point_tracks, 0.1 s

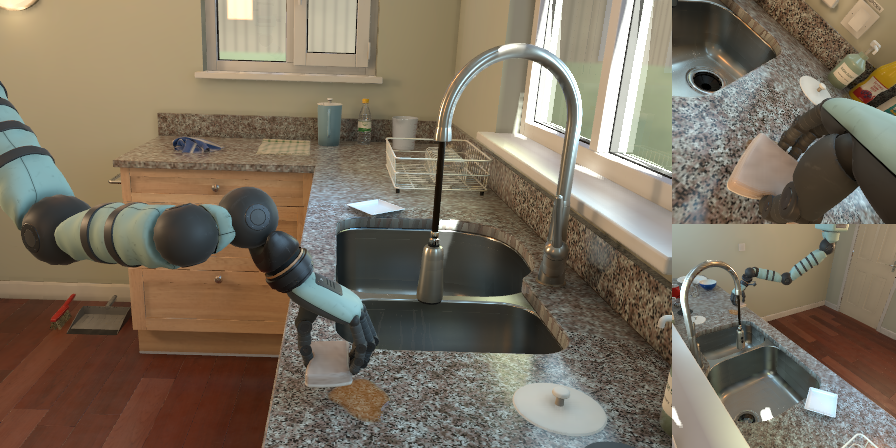R -4 184 819, -3 95 30, 99 -1 11, 46, tips 15 14 125, 23 75 125, 5 75 126, -13 71 122, -33 69 110. Base. Camera 1394, 3 -95 -30
0: (334.7, 275.6, 0.783)
1: (308.6, 356.7, 0.815)
2: (355.8, 355.3, 0.823)
3: (0.015, 0.014, 0.125)
4: (0.023, 0.075, 0.125)
5: (0.005, 0.075, 0.126)
6: (-0.013, 0.071, 0.122)
7: (-0.033, 0.069, 0.110)
base: (0.000, 0.000, 0.000)

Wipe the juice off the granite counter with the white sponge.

0: (334.9, 275.3, 0.784)
1: (314.4, 356.1, 0.817)
2: (350.5, 355.0, 0.823)
3: (0.015, 0.019, 0.124)
4: (0.023, 0.072, 0.125)
5: (0.005, 0.074, 0.125)
6: (-0.013, 0.069, 0.121)
7: (-0.032, 0.069, 0.110)
base: (0.002, -0.022, 0.000)
